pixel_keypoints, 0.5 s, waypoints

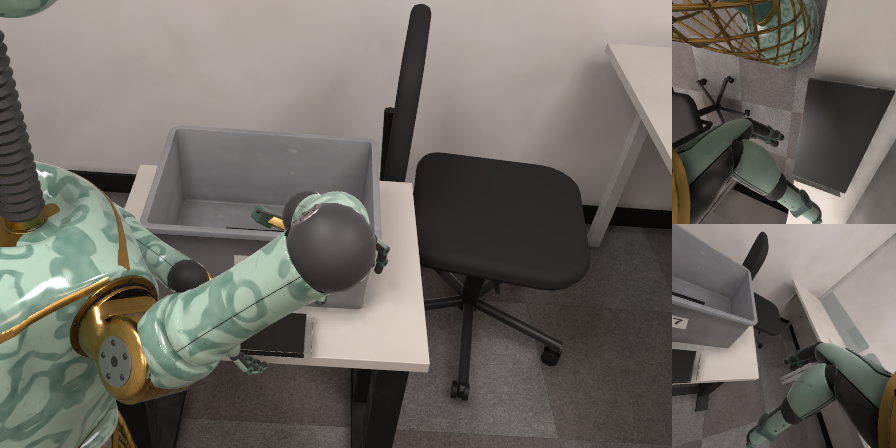R 17 75 978, -8 75 66, 72 -42 56, 81, tips 13 -10 103, 18 89 104, 3 90 105. L -123 180 1192, 61 3 79, 10 -99 -4, 81, tips 13 10 103, 18 -89 104, 3 -90 105. Camera 991, 7 -75 -66

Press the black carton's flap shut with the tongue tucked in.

R520481500484609500537557500 L367676503418621510413712506t500500500
